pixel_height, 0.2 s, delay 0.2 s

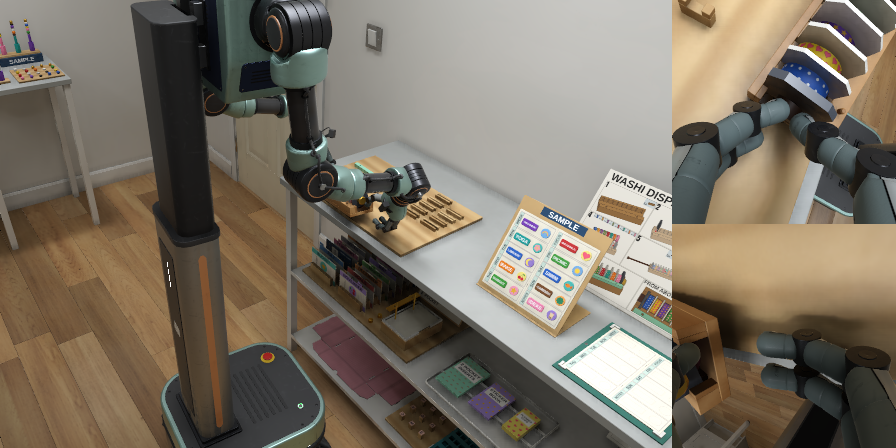R 156 902 1397, -28 85 45, 45 53 -72, 43, tips 0 -67 145, 12 -8 133, -12 -8 133. L 8 882 1628, 41 76 -50, -51 -27 -82, 9, tips 0 13 147, 12 -5 145, -12 -22 147. Base. Camera 943, 2 55 84, 100 -4 0

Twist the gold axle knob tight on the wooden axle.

R376223041500500500499t500500500i500499500m500500500 L327175064500500500502t500500499i500493501m500500500 B500500500
